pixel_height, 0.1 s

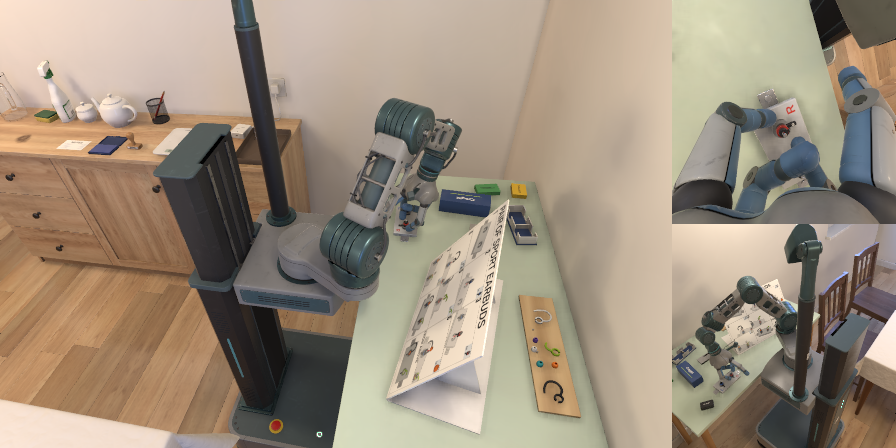R 169 828 939, -30 95 -8, -24 0 97, 33, tips 0 -26 158, 93 0 158, 0 26 158, 24 0 99. Base. Camera 864, -3 66 75, 100 5 0

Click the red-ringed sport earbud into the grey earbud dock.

R406219040500500500499t500500500i500500500m500500500r500500501 B500500500
